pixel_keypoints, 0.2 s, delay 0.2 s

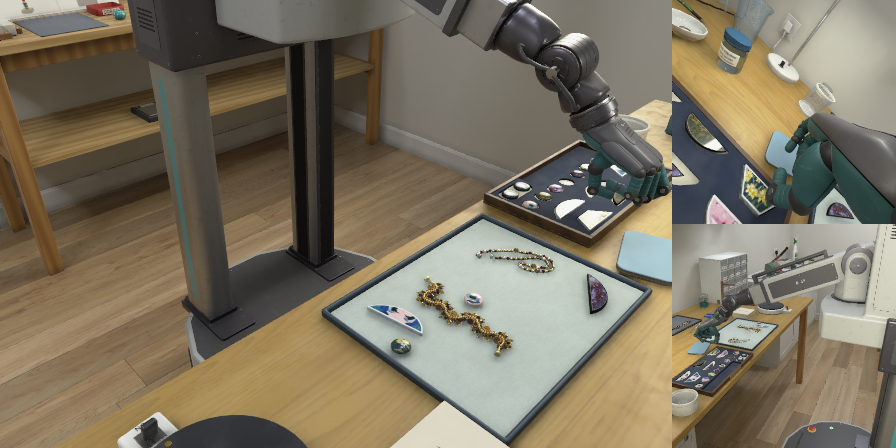R 428 -29 858, 3 86 52, 81 29 -52, 10, tips 18 27 104, 18 68 105, 6 36 86, -9 31 78, -18 32 70. Base. Camera 1234, 0 -85 -53

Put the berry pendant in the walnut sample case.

R794399398764516404784522409t500499499i499500500m500499500r500500499l500500500 B500500500
